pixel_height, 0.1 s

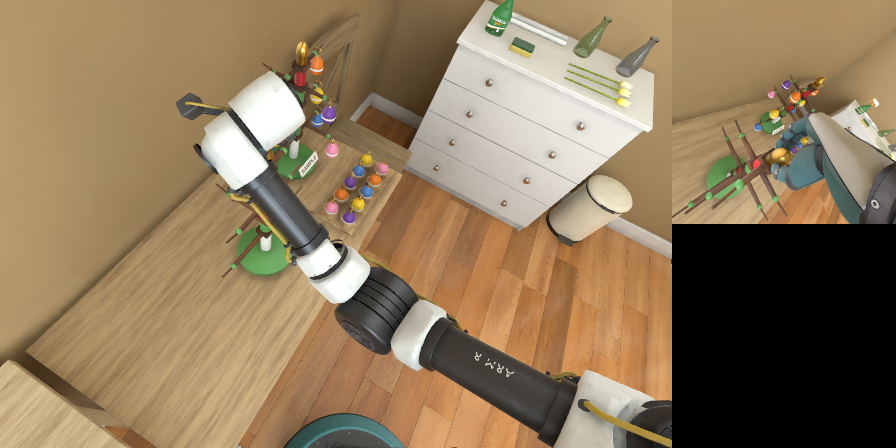R -49 502 448, -1 100 0, -1 0 100, 22, tips 15 28 124, 24 64 126, 7 66 126, -10 42 57, -22 41 52. Base. Camera 904, 14 84 52, 99 -16 0

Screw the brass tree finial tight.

R264153402500552498485t501511498i499495498m500493497r499501500l500501499 B500500500
